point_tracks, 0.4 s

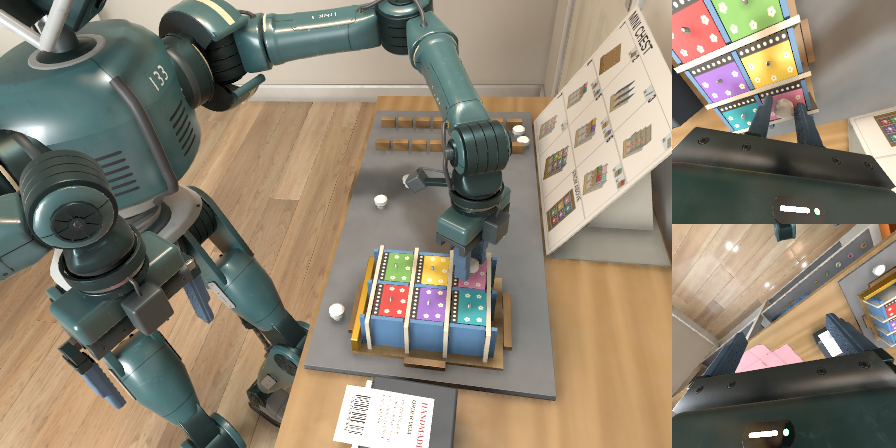R -183 132 551, 11 73 68, 60 -60 54, 110. L 200 59 789, 12 73 68, 69 -55 47, 31. Base. Camera 706, -11 -73 -68
0: (113.5, 273.4, 0.469)
1: (107.8, 398.0, 0.516)
2: (205.1, 307.1, 0.586)
10: (473.9, 201.7, 0.708)
11: (478.8, 252.4, 0.802)
12: (459.2, 272.6, 0.777)
base: (0.000, 0.000, 0.000)

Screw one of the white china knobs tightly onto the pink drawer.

0: (113.4, 273.6, 0.470)
1: (107.7, 398.1, 0.516)
2: (205.0, 307.2, 0.586)
10: (473.9, 201.9, 0.708)
11: (462.7, 250.5, 0.808)
12: (475.7, 274.9, 0.770)
